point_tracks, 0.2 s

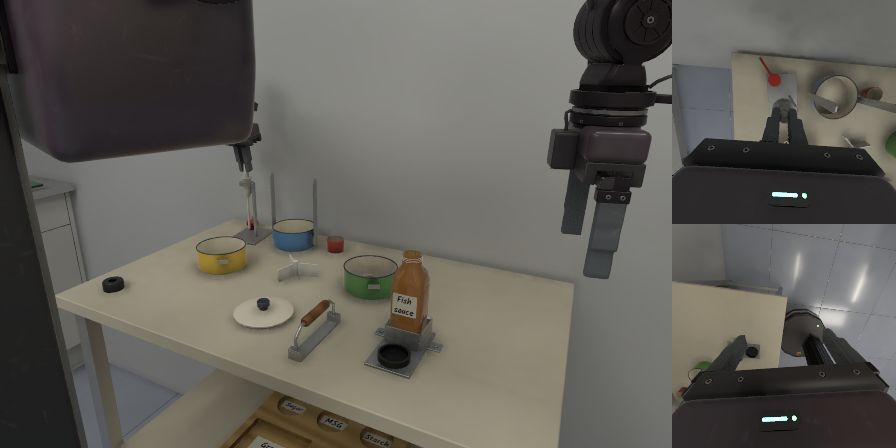R 257 19 479, 0 94 33, -27 32 -91, 110. L -249 -157 1270, 10 86 49, 88 16 -45, 11. Base. Camera 478, 0 -94 -33
0: (604.9, 123.4, 0.439)
1: (570.7, 221.3, 0.538)
2: (598.0, 265.9, 0.419)
10: (235.6, 123.5, 1.211)
11: (249.1, 166.4, 1.263)
12: (240.2, 165.3, 1.277)
base: (0.000, 0.000, 0.000)

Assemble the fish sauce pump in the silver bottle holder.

0: (605.1, 123.3, 0.438)
1: (570.6, 221.2, 0.537)
2: (598.0, 266.1, 0.419)
10: (234.5, 107.4, 1.197)
11: (247.7, 151.4, 1.250)
12: (239.5, 150.5, 1.262)
